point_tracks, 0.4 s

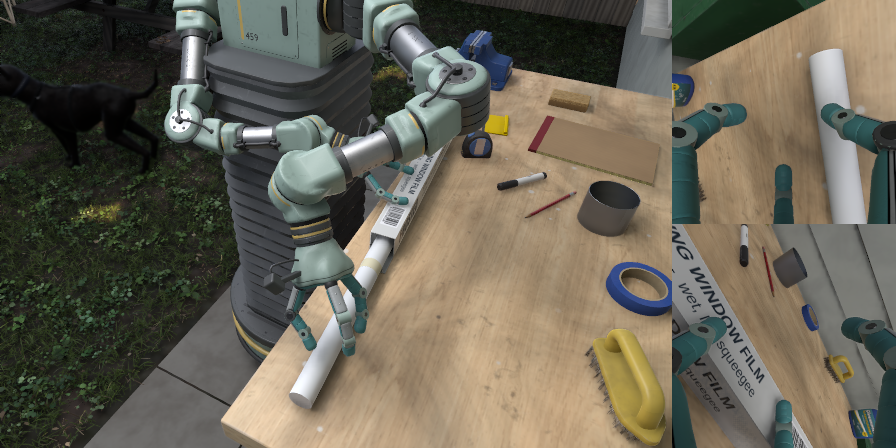R 161 -109 1036, 94 34 1, -7 21 -97, 112, tips 0 -64 147, 55 32 146, -55 32 147. L 4 169 720, 24 96 11, -94 20 27, 75, tips 0 46 147, 39 -23 146, -39 -23 146. Camera 693, 1 -75 -66
0: (357.4, 153.4, 1.035)
1: (407.4, 169.2, 1.101)
2: (412.5, 176.0, 0.972)
3: (0.000, -0.064, 0.147)
4: (0.055, 0.032, 0.146)
5: (-0.055, 0.032, 0.147)
10: (318.4, 259.4, 0.707)
11: (308.7, 340.3, 0.733)
12: (368.4, 331.4, 0.707)
13: (0.000, 0.046, 0.147)
14: (0.039, -0.023, 0.146)
15: (-0.039, -0.023, 0.146)

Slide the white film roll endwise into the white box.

0: (357.2, 154.7, 1.037)
1: (406.8, 170.4, 1.106)
2: (412.2, 178.0, 0.971)
3: (0.000, -0.068, 0.147)
5: (-0.062, 0.033, 0.145)
10: (296.5, 302.6, 0.681)
11: (290.0, 392.0, 0.687)
12: (352.6, 377.3, 0.666)
13: (0.000, 0.045, 0.147)
14: (0.040, -0.023, 0.146)
